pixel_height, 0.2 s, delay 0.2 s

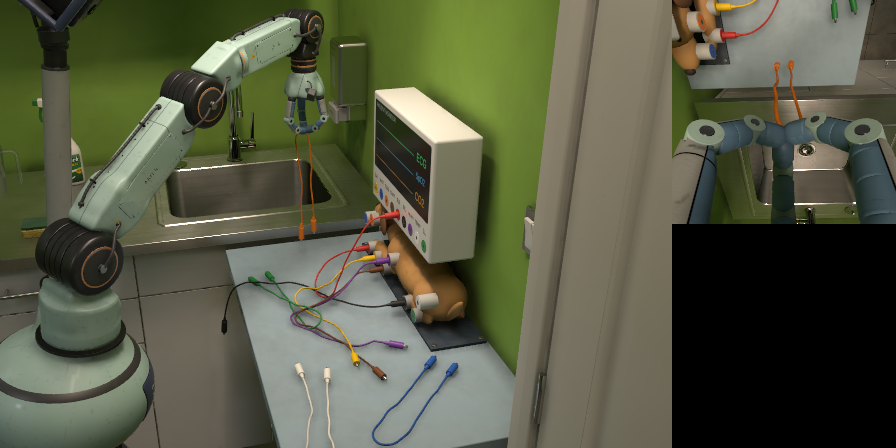R -77 562 1703, 0 100 -1, -96 0 29, 0, tips 0 -6 133, 8 4 134, -6 2 134. Camera 887, 0 43 90, 100 1 0

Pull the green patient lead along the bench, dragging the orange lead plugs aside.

R314140300500531500500t500507495i490495492m511495492
